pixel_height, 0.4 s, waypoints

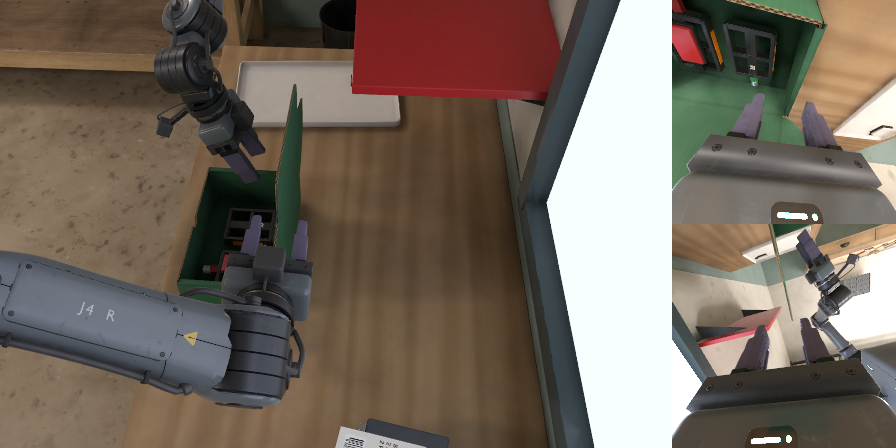R -70 649 521, 6 20 98, -99 -9 8, 45. L -141 822 813, 40 91 -3, 7 0 100, 54. Base. Camera 937, 0 77 64, 100 0 0

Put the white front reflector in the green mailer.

R278231288 L281105101500499500501 B500500500
